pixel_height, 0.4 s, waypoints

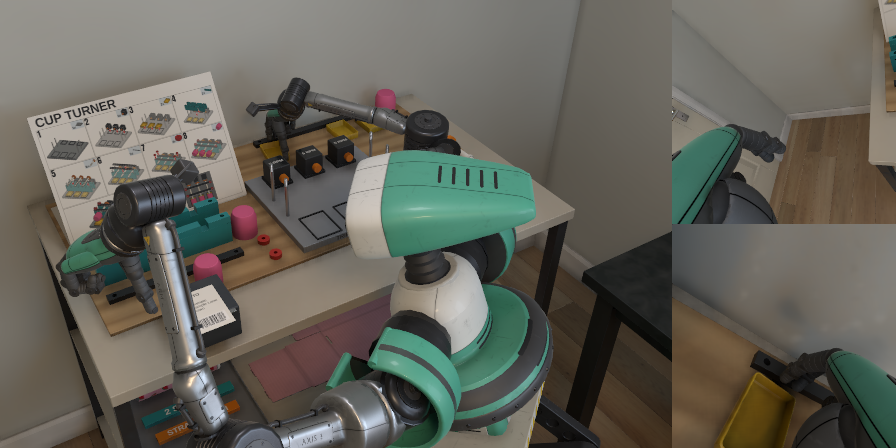R -155 1024 1682, -1 100 2, -38 -2 92, 89, tips 15 -5 125, 24 98 125, 6 99 125, -10 40 66, -22 39 59. L -307 697 760, 0 100 0, 92 0 -38, 96, tips 15 12 123, 24 -105 124, 6 -106 125, -10 -40 66, -21 -39 59. Base. Camera 1064, 0 61 80, 100 1 0

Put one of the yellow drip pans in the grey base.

R278147031499499500501t500500500m500501500r500500500l501500499 L112293368500500500500t500500500i500500500m500500500l499500500 B500500501
